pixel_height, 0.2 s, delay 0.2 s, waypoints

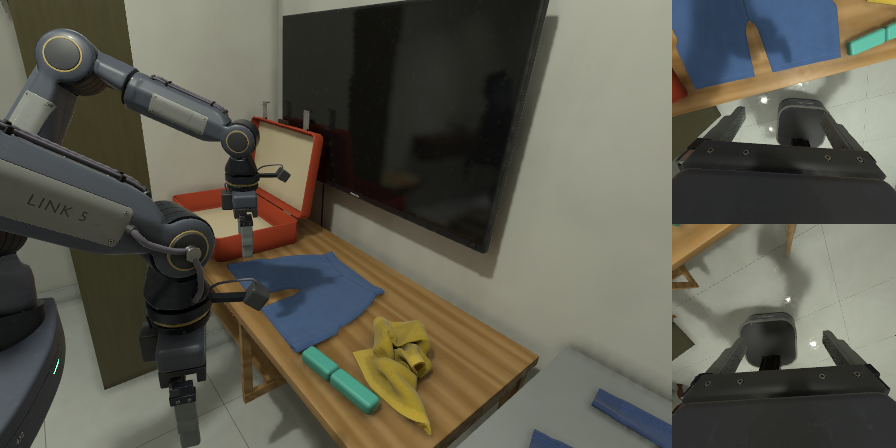R -163 398 353, 0 100 0, 31 0 -95, 110. L -182 362 744, 0 100 0, 31 0 -95, 110. Base. Camera 581, 2 39 92, 100 -6 0

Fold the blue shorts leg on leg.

R193393183500500500500 L245239218500500500500 B551558528
